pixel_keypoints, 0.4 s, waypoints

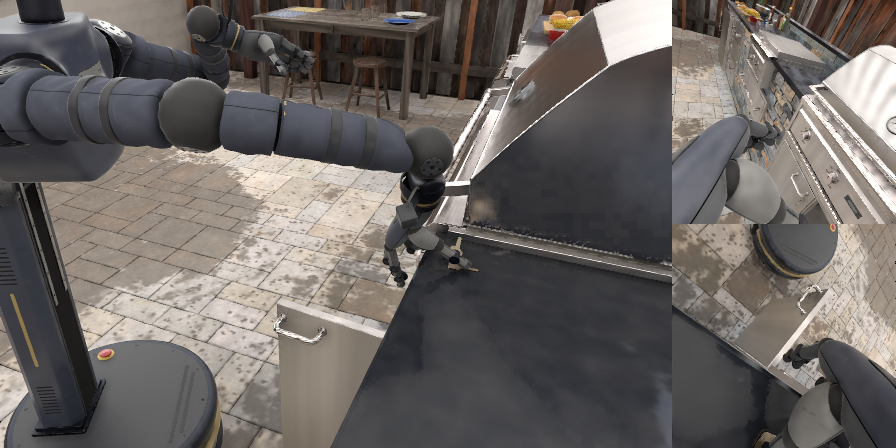R 154 77 846, 57 72 39, -74 25 62, 96, tips 14 -15 122, 24 105 124, 6 106 125, -10 40 66, -22 39 60. L -92 -365 1194, 74 67 -8, -47 43 -77, 96, tips 15 12 123, 21 -106 124, 4 -106 125, -13 -107 122, -28 -104 102. Camera 1375, 2 -87 -49

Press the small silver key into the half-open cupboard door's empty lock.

R538485511606554512551573507t501506502i500500500m499500500r500500500l500500500 L422214500
